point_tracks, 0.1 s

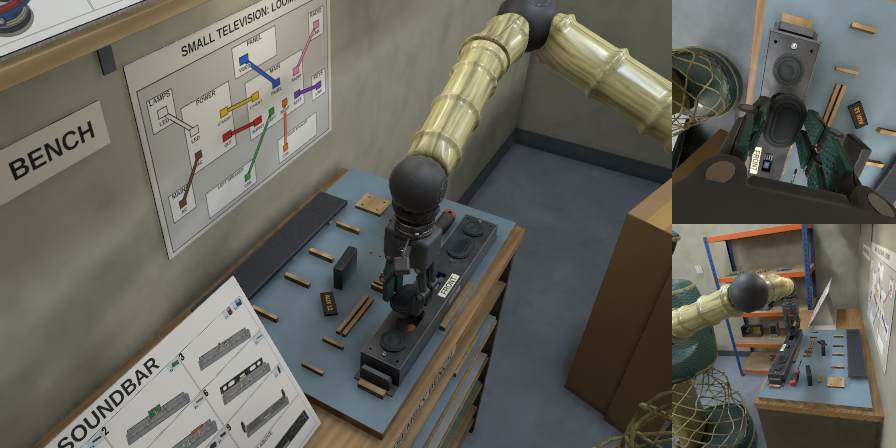R 125 121 1069, 0 79 62, -81 -36 46, 46. Base. Camera 897, -1 -78 -62
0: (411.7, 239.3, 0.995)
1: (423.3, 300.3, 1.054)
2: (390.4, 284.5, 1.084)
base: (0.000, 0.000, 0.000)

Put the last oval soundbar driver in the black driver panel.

0: (416.2, 243.5, 1.002)
1: (426.6, 301.8, 1.064)
2: (397.1, 289.4, 1.089)
